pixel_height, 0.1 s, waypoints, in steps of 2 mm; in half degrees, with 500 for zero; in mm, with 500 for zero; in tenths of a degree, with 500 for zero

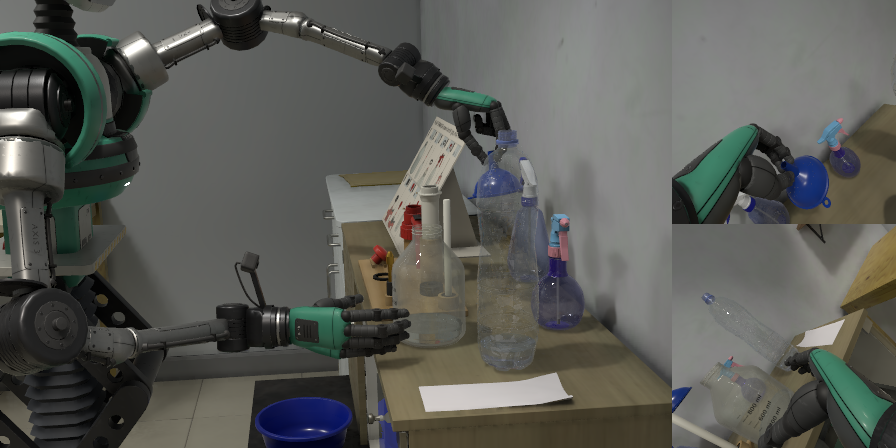R 46 403 1258, 84 0 54, 54 0 -84, 96, tips 15 -12 123, 21 106 124, 4 106 125, -12 107 121, -28 105 102. L 252 204 1452, 25 96 -14, -94 28 20, 4, tips 14 -36 124, 24 -58 125, 6 -54 125, -10 -43 56, -22 -42 51. Base. Camera 1331, -1 21 98, 100 5 0

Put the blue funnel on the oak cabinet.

R377307464499499499500t500499500i500500500m500500500r500500500l500500501 L494188535506498500496t503487496i498511496m501503498r500500500l501501500 B500500500
